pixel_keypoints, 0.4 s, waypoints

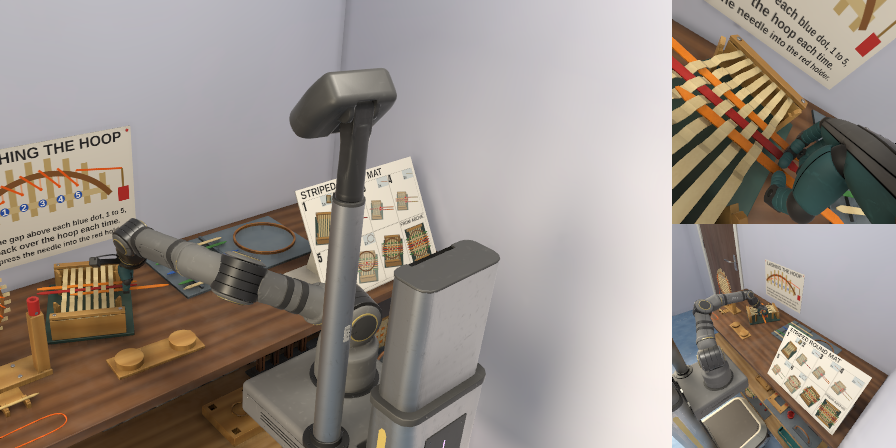R -489 154 1643, -12 91 40, -25 -42 87, 0, tips 15 28 90, 16 47 92, 5 34 53. Base. Camera 990, 8 -88 -46

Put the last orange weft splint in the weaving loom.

R291527499291600497291591501t500495500i499507500m500501503 B500500500
